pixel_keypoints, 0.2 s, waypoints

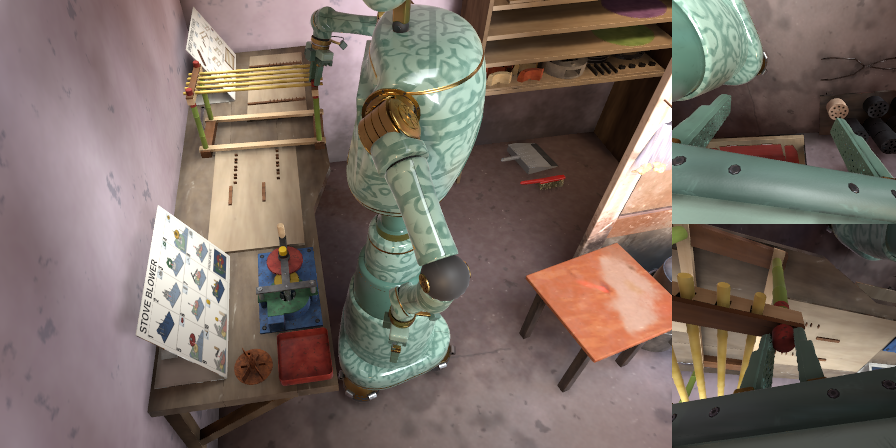R -77 -513 1747, -19 77 61, 55 59 -58, 23. L 169 321 1364, -1 64 77, -20 75 -63, 110. Base. Camera 2020, -4 -68 -73

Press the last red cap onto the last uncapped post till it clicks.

R483234499477282496480285503 L564638500 B500500500
